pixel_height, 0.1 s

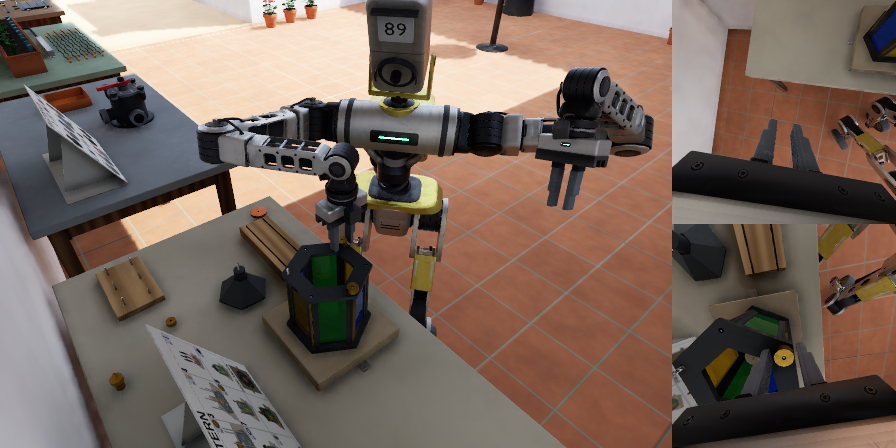R 4 653 772, 0 100 1, 75 0 66, 34. L 416 485 680, -9 92 -38, -55 27 79, 20. Base. Camera 873, -1 62 79, 100 1 0

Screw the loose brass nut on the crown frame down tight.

R341240219500500500466 L560201388 B500500500
